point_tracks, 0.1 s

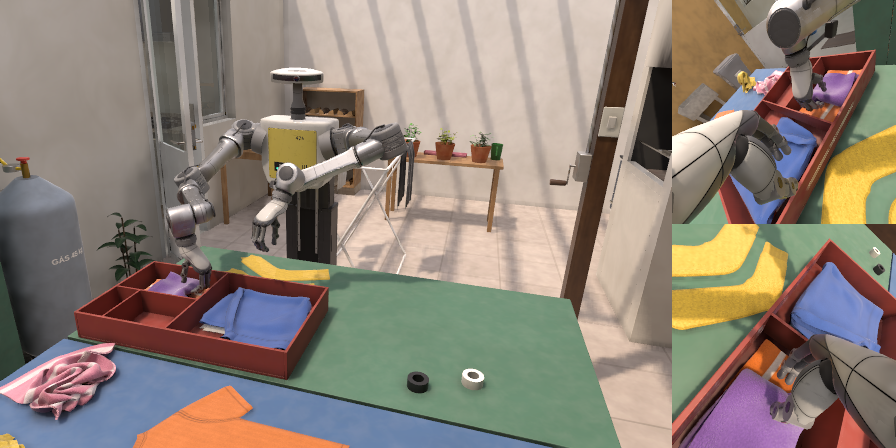R -475 195 1553, -44 80 42, 85 51 -8, 35, tips 14 25 134, 25 76 135, 7 76 135, -12 77 131. L -224 64 1545, 4 91 40, 68 -32 66, 34, tips 14 -26 134, 25 -76 135, 7 -76 135, -12 -77 132. Base. Camera 1595, 2 -94 -34
0: (202.3, 254.3, 1.503)
1: (183.7, 278.0, 1.555)
2: (197.5, 286.7, 1.551)
3: (0.014, 0.025, 0.134)
4: (0.025, 0.076, 0.135)
5: (0.007, 0.076, 0.135)
6: (-0.012, 0.077, 0.131)
10: (262.8, 208.6, 1.497)
11: (272.9, 239.7, 1.563)
12: (260.1, 245.5, 1.527)
13: (0.014, -0.026, 0.134)
14: (0.025, -0.076, 0.135)
15: (0.007, -0.076, 0.135)
16: (-0.012, -0.077, 0.132)
base: (0.000, 0.000, 0.000)

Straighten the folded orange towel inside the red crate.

0: (200.7, 250.4, 1.499)
1: (183.7, 275.5, 1.552)
2: (197.7, 283.5, 1.547)
3: (0.015, 0.025, 0.134)
4: (0.024, 0.076, 0.135)
5: (0.007, 0.077, 0.135)
10: (262.6, 208.6, 1.497)
11: (272.9, 239.7, 1.563)
12: (260.0, 245.5, 1.527)
13: (0.015, -0.026, 0.134)
16: (-0.012, -0.076, 0.132)
